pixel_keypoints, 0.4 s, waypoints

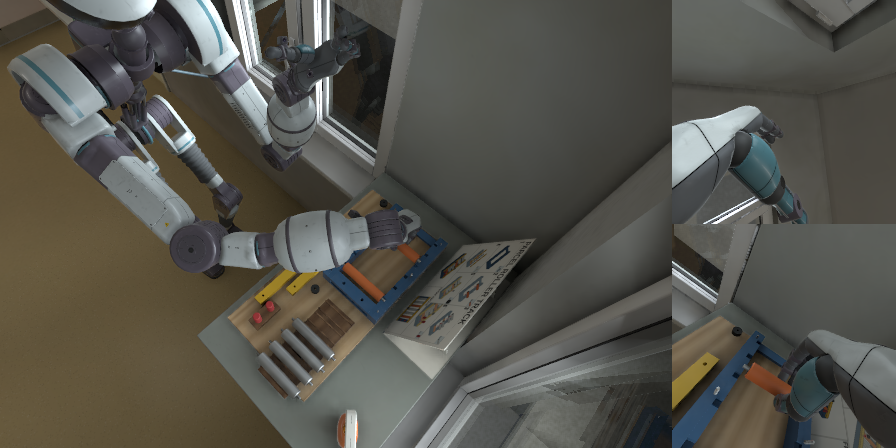R 184 51 1162, 3 54 84, 71 -60 36, 21, tips 21 38 153, 29 80 154, 6 80 154. L -53 -336 747, -25 19 -95, -96 9 27, 119, tips 21 14 152, 30 -130 154, 6 -130 154. Base. Camera 1937, 2 -49 -87

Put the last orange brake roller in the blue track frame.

R565494507558531509564522504t502518494i500488497m500494498 L489253500438244500507221499t500500500i500500500m500500500 B500500500
